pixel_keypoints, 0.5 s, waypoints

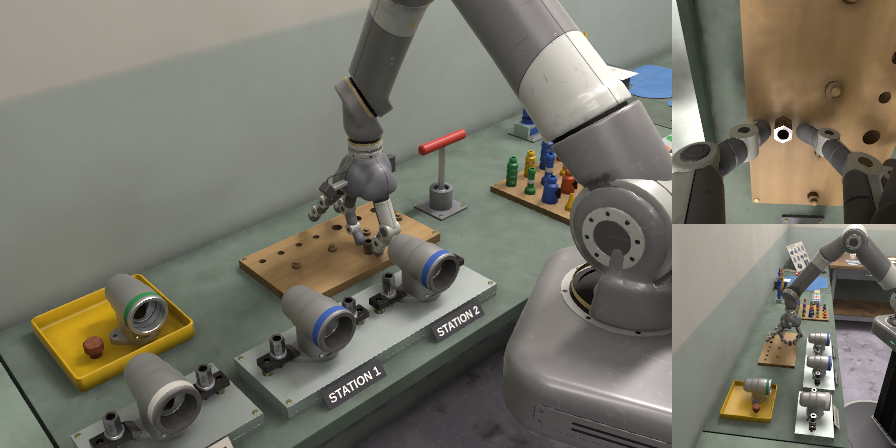R 59 29 1338, 5 86 50, -63 -36 69, 26, tips 0 -26 175, 30 124 157, 0 23 177, -30 121 160. Camera 1567, -5 -86 -50

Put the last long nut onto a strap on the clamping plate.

R529437501535527507527520495t500509501i500500500m500491501r500504496
